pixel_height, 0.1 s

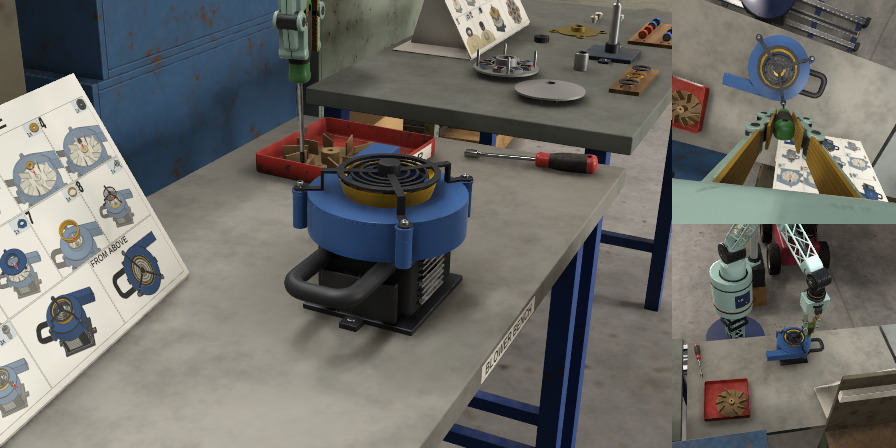R -41 264 1153, 1 100 0, -31 0 -95, 30. Base. Camera 603, 0 40 92, 100 0 0

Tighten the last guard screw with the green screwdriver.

R298045325500495500470
